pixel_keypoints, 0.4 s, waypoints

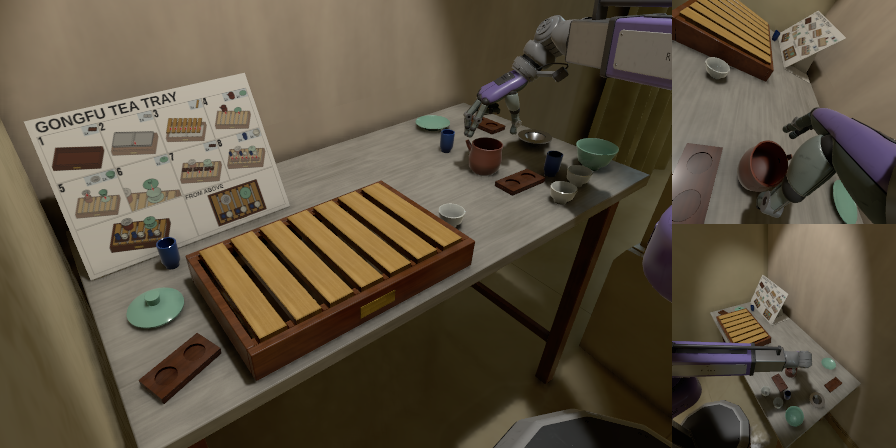R 363 -219 1099, 3 82 58, -100 6 -4, 91, tips 15 -6 122, 24 100 120, 6 101 123, -9 31 79, -18 32 70. Base. Camera 575, -3 -82 -58

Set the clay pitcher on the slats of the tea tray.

R658310522670381521628384521t500501500i500500500m500499500r500500499l500500501
